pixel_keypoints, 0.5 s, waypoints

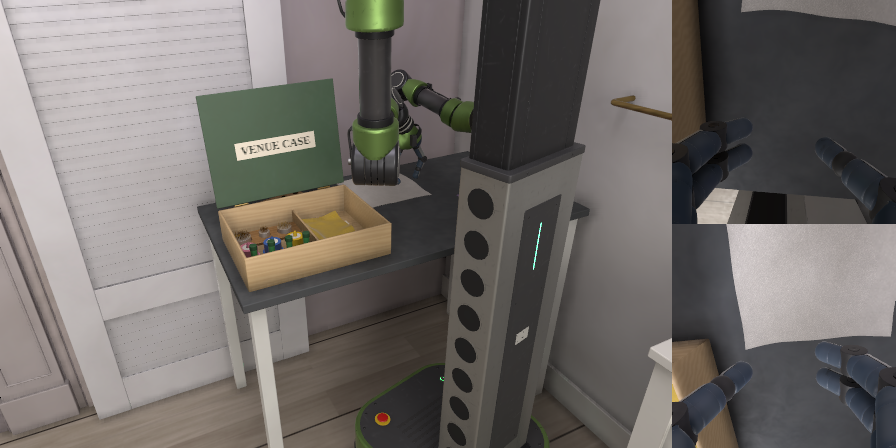R 142 -208 1602, 3 89 46, 92 -21 34, 50, tips 0 -34 145, 12 33 147, -12 33 147. L 205 -142 1473, 4 89 46, 91 -22 35, 49, tips 0 34 146, 12 -33 147, -12 -33 147. Base. Camera 715, -4 -88 -46

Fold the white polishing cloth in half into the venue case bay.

R534352613526403611544398609t500500500i500500500m500500500 L556371622566419618546426618t500500500i500500500m500500500 B500500500
